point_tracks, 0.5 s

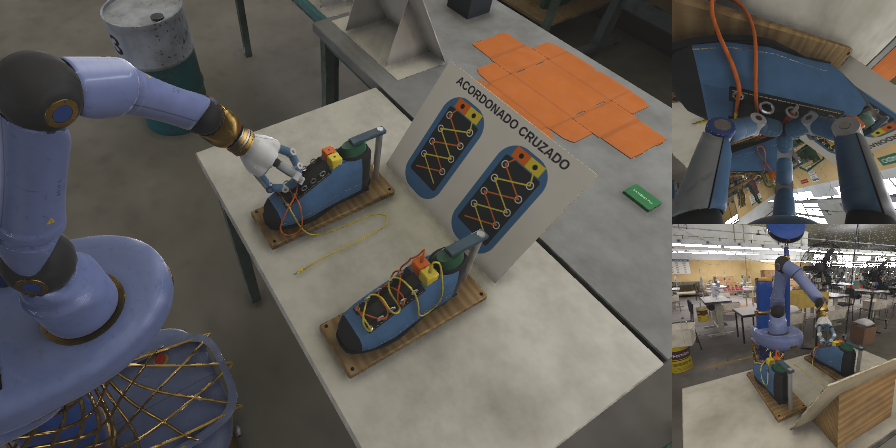R -81 -94 998, 68 45 58, 70 -62 -34, 0, tips 0 -11 133, 9 5 132, -3 2 133. Base. Camera 856, 0 -61 -79
0: (256.0, 151.4, 0.928)
1: (295.3, 183.6, 1.002)
2: (301.5, 177.5, 0.995)
3: (0.000, -0.011, 0.133)
4: (0.009, 0.005, 0.132)
5: (-0.003, 0.002, 0.133)
base: (0.000, 0.000, 0.000)

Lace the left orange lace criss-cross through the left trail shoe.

0: (254.7, 148.4, 0.932)
1: (293.9, 180.7, 1.005)
2: (300.2, 174.6, 0.998)
3: (0.000, -0.007, 0.131)
4: (0.006, 0.003, 0.130)
5: (0.000, 0.000, 0.131)
